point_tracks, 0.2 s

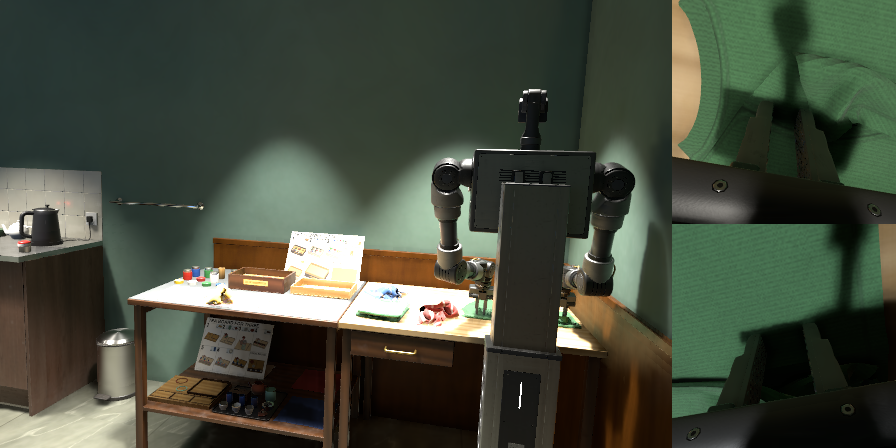R 963 411 2019, 1 96 28, 97 6 -25, 33. L 644 391 2072, 1 96 29, 97 7 -25, 20. Base. Camera 1423, 3 -99 -12
0: (560.4, 292.3, 1.985)
1: (550.2, 316.9, 2.025)
2: (563.5, 318.3, 2.012)
10: (481.7, 285.9, 2.038)
11: (484.1, 311.2, 2.067)
12: (474.8, 310.2, 2.077)
base: (0.000, 0.000, 0.000)

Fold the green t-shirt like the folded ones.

0: (561.9, 293.7, 1.966)
1: (551.7, 318.6, 2.006)
2: (565.0, 320.0, 1.993)
10: (482.0, 287.2, 2.020)
11: (484.6, 312.7, 2.049)
12: (475.1, 311.7, 2.059)
